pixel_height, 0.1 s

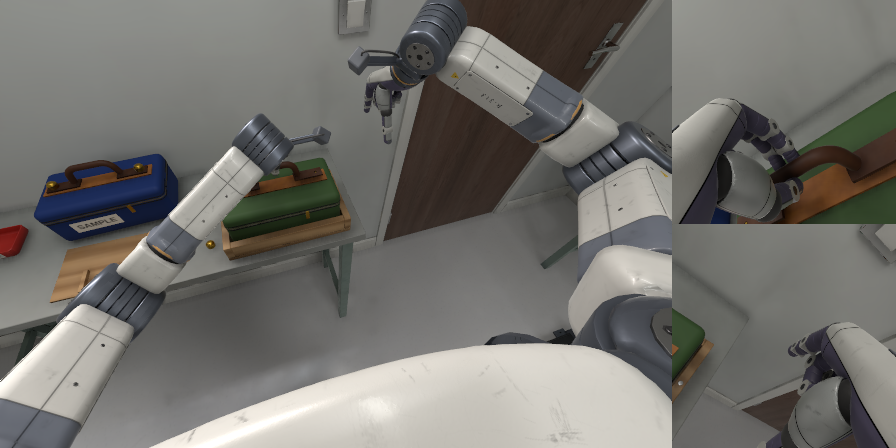R 89 348 529, 0 100 0, -30 0 96, 72, tips 15 -12 123, 16 105 124, 6 44 74, -10 40 66, -22 39 60. L -147 437 488, -8 98 20, 32 22 -92, 11, tips 15 -34 124, 24 -59 125, 6 -60 125, -10 -43 56, -22 -42 51. Base. Camera 632, 0 81 59, 100 0 0

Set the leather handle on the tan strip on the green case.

R376121284500500500499t500500500i500500500m500500500r500499500l501500500 L273166192500500500489t502485495i498509496m500506498r500500499l501500500 B500500500
